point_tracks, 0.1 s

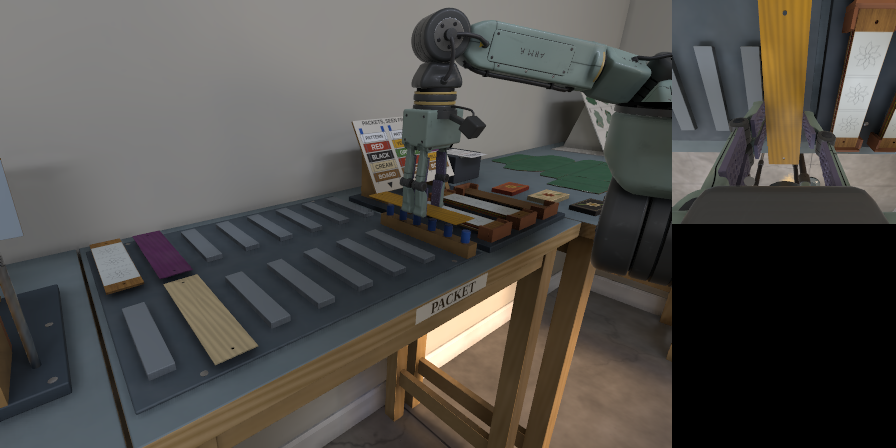R 151 -40 631, 1 93 36, 80 -22 56, 45. Base. Camera 260, -1 -93 -36
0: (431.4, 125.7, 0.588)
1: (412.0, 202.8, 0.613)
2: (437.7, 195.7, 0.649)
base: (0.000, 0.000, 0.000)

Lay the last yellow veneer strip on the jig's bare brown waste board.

0: (452.9, 123.1, 0.619)
1: (435.0, 196.3, 0.645)
2: (456.2, 190.3, 0.679)
